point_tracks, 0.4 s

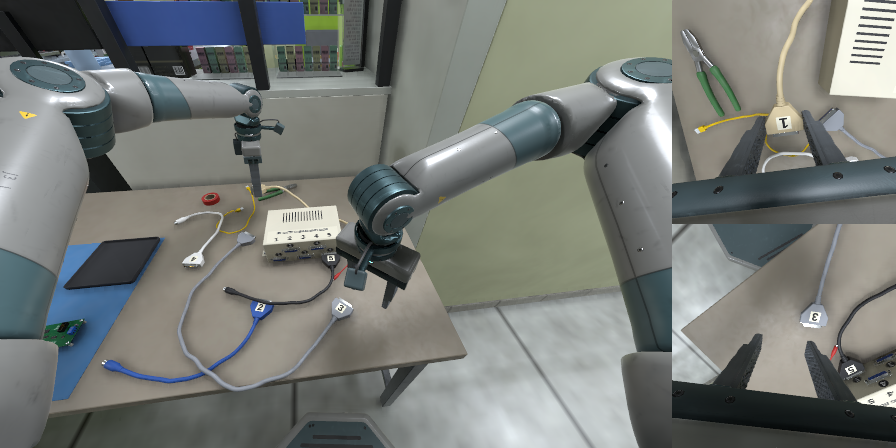R 73 143 474, 6 67 74, -82 -39 42, 64. L -259 -119 737, -10 75 65, 32 65 -69, 53. Base. Camera 1338, 0 -73 -68
0: (373.5, 259.5, 0.385)
1: (387.7, 301.3, 0.456)
2: (352.6, 280.6, 0.491)
10: (250.9, 152.1, 0.659)
11: (257.1, 193.1, 0.712)
12: (255.3, 181.2, 0.762)
base: (0.000, 0.000, 0.000)

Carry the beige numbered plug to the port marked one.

0: (373.3, 259.5, 0.384)
1: (387.6, 301.3, 0.456)
2: (352.5, 280.6, 0.491)
10: (228.9, 138.5, 0.590)
11: (234.0, 183.8, 0.647)
12: (240.7, 172.6, 0.694)
